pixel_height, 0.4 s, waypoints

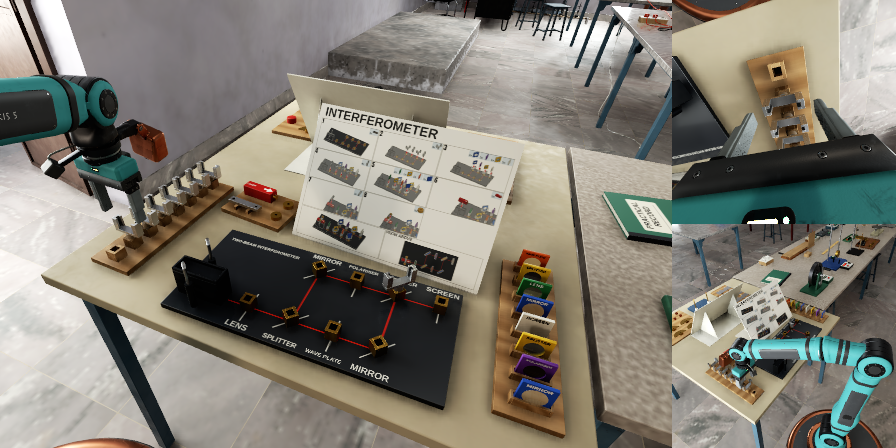R -417 477 651, 0 100 0, -92 -1 40, 80. Base. Camera 580, 2 61 79, 100 -3 0

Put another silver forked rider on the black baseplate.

R128227058500501500500
